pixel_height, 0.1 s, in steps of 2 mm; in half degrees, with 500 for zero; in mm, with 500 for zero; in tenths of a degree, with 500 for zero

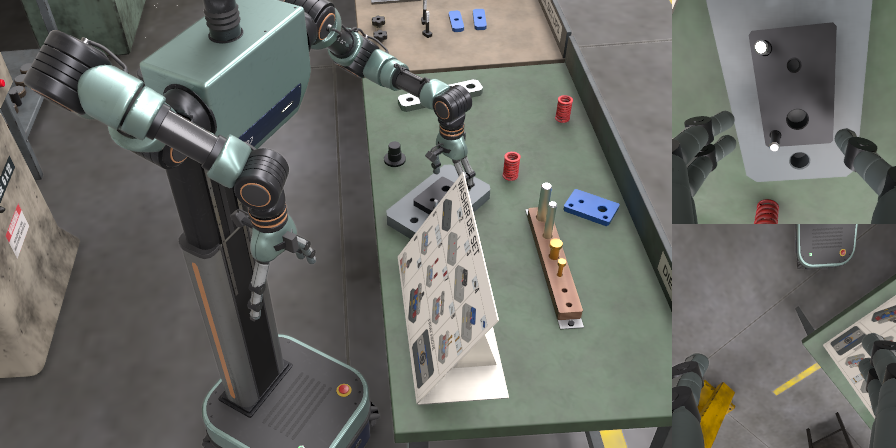R -166 998 884, 0 100 0, 55 0 84, 126, tips 0 -75 146, 12 74 147, -12 74 147. L 197 1341 1511, 1 100 -1, -60 1 80, 85, tips 0 53 145, 12 -50 147, -12 -50 147. Base. Camera 2358, -5 70 71, 100 7 0

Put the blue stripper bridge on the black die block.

R282281680i500500500m500500500 L473167515500523500502t500500501i500498500m500498500 B500500500
